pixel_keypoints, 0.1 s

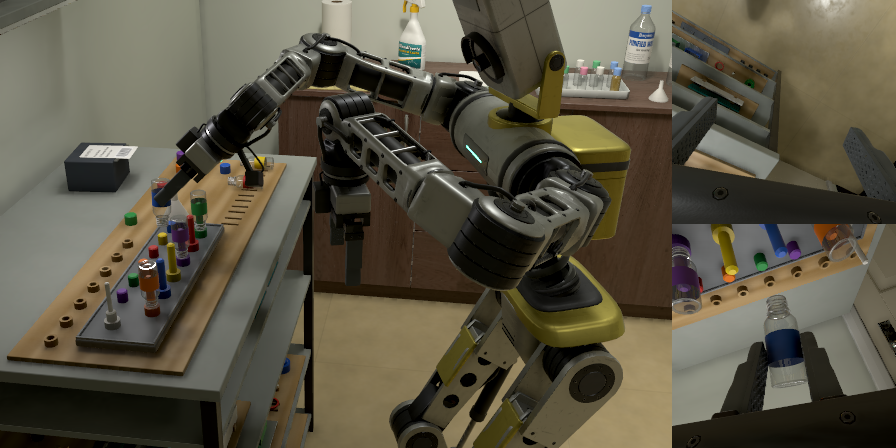R -276 -49 1291, -71 64 30, -11 32 -94, 30. L 12 46 1134, -1 90 45, 18 44 -88, 110. Base. Camera 1607, 1 -90 -45

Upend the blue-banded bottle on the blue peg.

R377406492330471489325488494 L509432500
